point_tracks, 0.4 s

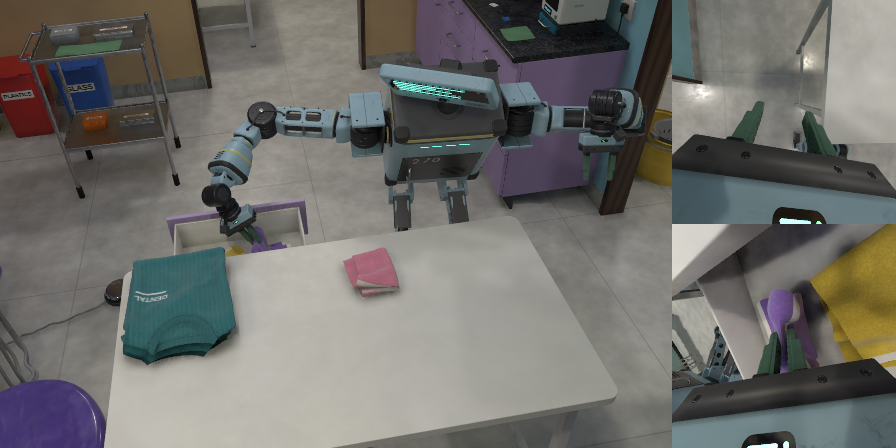R -261 54 2124, 53 69 50, -85 47 24, 10. L 748 -137 1862, 3 94 33, -100 1 5, 55. Base. Camera 2172, -5 -76 -65
0: (232.6, 214.2, 2.064)
1: (258.7, 237.5, 2.120)
2: (251.1, 241.8, 2.128)
10: (601.0, 133.3, 1.823)
11: (583.4, 175.1, 1.864)
12: (610.1, 174.6, 1.860)
base: (0.000, 0.000, 0.000)

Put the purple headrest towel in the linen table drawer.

0: (224.9, 221.4, 2.077)
1: (251.0, 244.3, 2.134)
2: (244.5, 248.1, 2.140)
10: (601.0, 133.3, 1.822)
11: (583.4, 175.2, 1.864)
12: (610.1, 174.6, 1.860)
